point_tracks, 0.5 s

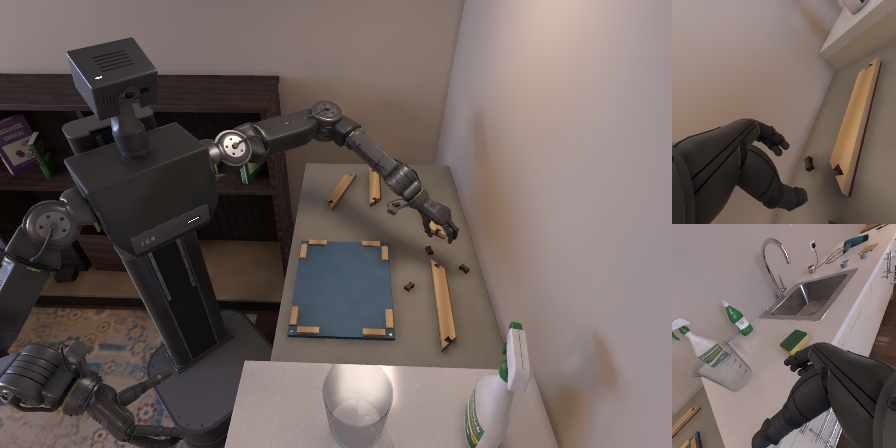R -267 292 648, 77 1 64, 40 77 -50, 81, tips 13 -10 103, 18 89 104, 3 90 105, -11 90 102, -24 88 86. L 298 36 1136, 31 75 59, -75 -18 63, 51, tips 13 -8 104, 20 -71 106, 5 -71 105, -8 -34 56, -18 -33 50. Base. Camera 881, -1 -75 -66
0: (84.5, 425.9, 0.571)
1: (164.9, 373.1, 0.673)
2: (177.2, 434.5, 0.623)
3: (0.013, -0.010, 0.103)
4: (0.018, 0.089, 0.104)
5: (0.003, 0.090, 0.105)
6: (-0.011, 0.090, 0.102)
7: (-0.024, 0.088, 0.086)
10: (432.2, 202.8, 1.066)
11: (428.2, 233.0, 1.159)
12: (450.9, 238.0, 1.114)
13: (0.013, -0.008, 0.104)
14: (0.020, -0.071, 0.106)
15: (0.005, -0.071, 0.105)
16: (-0.008, -0.034, 0.056)
17: (-0.018, -0.033, 0.050)
base: (0.000, 0.000, 0.000)

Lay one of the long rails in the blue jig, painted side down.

0: (84.5, 425.7, 0.571)
1: (164.9, 373.0, 0.673)
2: (177.2, 434.4, 0.623)
10: (424.4, 177.0, 1.161)
11: (420.7, 208.0, 1.251)
12: (443.6, 206.2, 1.221)
13: (0.013, -0.007, 0.104)
17: (-0.018, -0.032, 0.050)
